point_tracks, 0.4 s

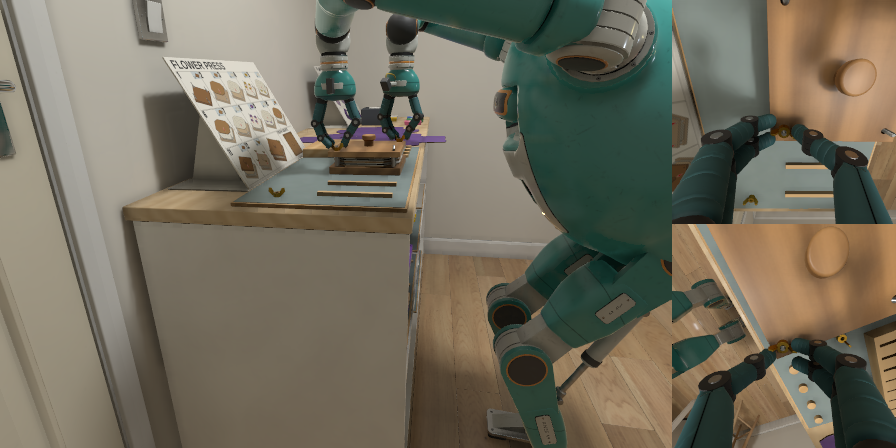R 158 -224 1001, 3 94 34, -83 -16 54, 16, tips 0 -17 145, 12 16 146, -12 16 147. L 2 -188 914, 4 94 34, 96 5 -27, 17, tips 0 17 146, 12 -16 146, -12 -17 147. Base. Camera 1016, -4 -94 -34
0: (400.1, 80.4, 0.960)
1: (405.9, 132.3, 0.992)
2: (392.5, 131.7, 1.011)
3: (0.000, -0.017, 0.145)
4: (0.012, 0.016, 0.146)
5: (-0.012, 0.016, 0.147)
10: (333.7, 82.9, 0.873)
11: (343.9, 139.2, 0.909)
12: (328.2, 139.2, 0.919)
13: (0.000, 0.017, 0.146)
14: (0.012, -0.016, 0.146)
15: (-0.012, -0.017, 0.147)
base: (0.000, 0.000, 0.000)

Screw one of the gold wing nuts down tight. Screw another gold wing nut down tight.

0: (400.7, 80.3, 0.959)
1: (404.6, 132.6, 0.986)
2: (395.2, 131.3, 1.014)
4: (0.012, 0.015, 0.146)
5: (-0.012, 0.015, 0.146)
10: (334.8, 83.0, 0.871)
11: (343.2, 139.9, 0.902)
12: (331.0, 139.0, 0.923)
14: (0.012, -0.017, 0.146)
15: (-0.012, -0.015, 0.147)
